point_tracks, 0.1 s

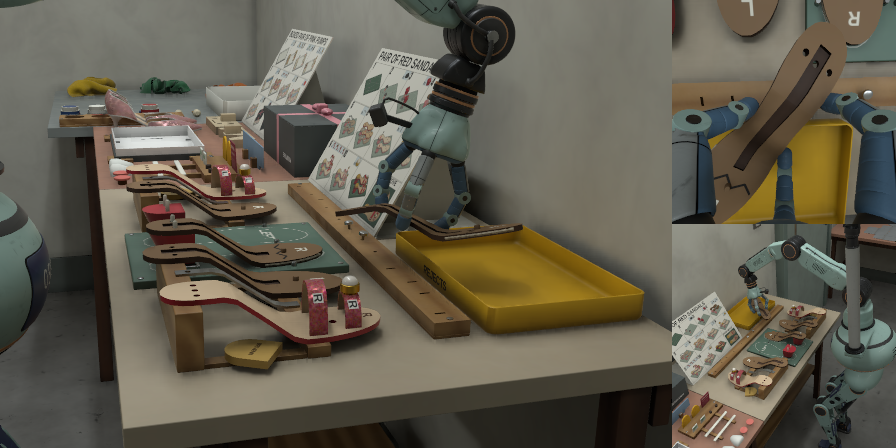R 96 -11 1133, -33 92 22, 24 -14 96, 71, tips 0 -36 146, 40 25 147, -40 24 147. Base. Camera 377, 1 -96 -27
0: (440.2, 130.1, 1.107)
1: (401.9, 219.8, 1.089)
2: (412.9, 210.7, 1.176)
3: (0.000, -0.036, 0.146)
4: (0.040, 0.025, 0.147)
5: (-0.040, 0.024, 0.147)
base: (0.000, 0.000, 0.000)

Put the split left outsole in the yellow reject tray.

0: (469.0, 133.2, 1.095)
1: (433.5, 224.6, 1.099)
2: (456.9, 216.1, 1.163)
3: (0.000, -0.031, 0.145)
4: (0.039, 0.021, 0.147)
5: (-0.040, 0.021, 0.147)
